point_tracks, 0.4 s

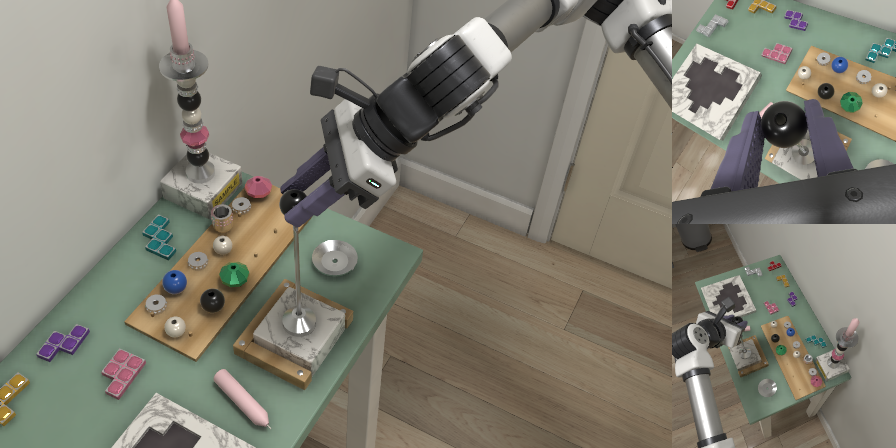R -45 -25 957, -70 55 46, -15 -74 65, 32. Camera 977, 1 -66 -75
0: (372.5, 136.9, 0.902)
1: (297.8, 218.0, 0.940)
2: (292.1, 183.8, 0.974)

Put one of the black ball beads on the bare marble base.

0: (372.0, 142.8, 0.909)
1: (297.5, 220.9, 0.950)
2: (292.6, 191.0, 0.980)
